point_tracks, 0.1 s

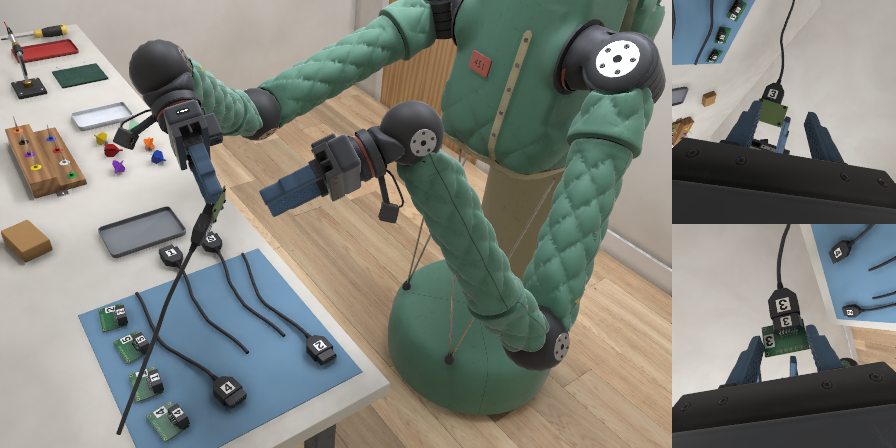R -169 -39 834, 41 88 -22, -16 31 94, 54. L -83 -31 811, -89 45 -6, -5 -22 -97, 54. Camera 769, 4 -79 -61
0: (181.5, 121.2, 0.860)
1: (211.6, 185.0, 0.799)
2: (213.2, 203.8, 0.869)
10: (353.0, 160.7, 0.818)
11: (269.1, 192.3, 0.775)
12: (277.2, 206.8, 0.847)

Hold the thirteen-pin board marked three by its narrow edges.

0: (174.5, 126.5, 0.872)
1: (210.1, 189.5, 0.820)
2: (204.9, 207.2, 0.876)
10: (355.9, 159.5, 0.818)
11: (272.2, 191.1, 0.775)
12: (280.1, 205.6, 0.848)
